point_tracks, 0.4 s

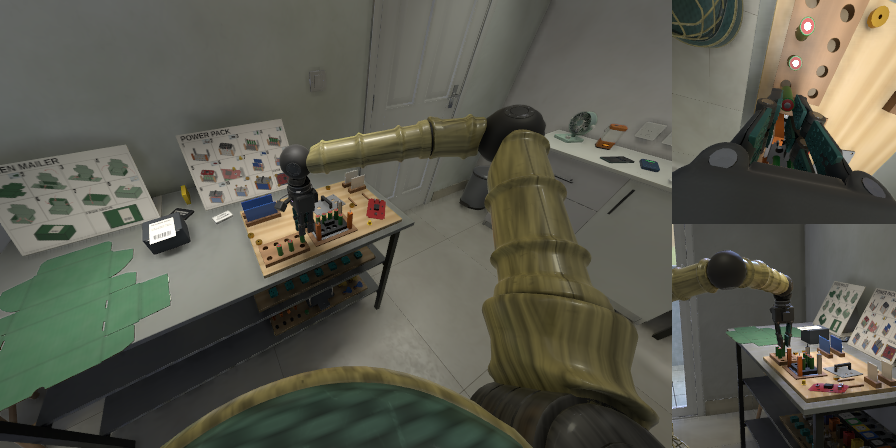R -104 9 738, 0 74 67, -49 -59 64, 16. Camera 618, 0 -74 -67
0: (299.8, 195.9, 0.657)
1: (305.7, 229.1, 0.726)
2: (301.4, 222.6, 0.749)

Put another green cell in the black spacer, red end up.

0: (312.5, 169.0, 0.641)
1: (316.2, 204.2, 0.716)
2: (313.5, 200.9, 0.729)
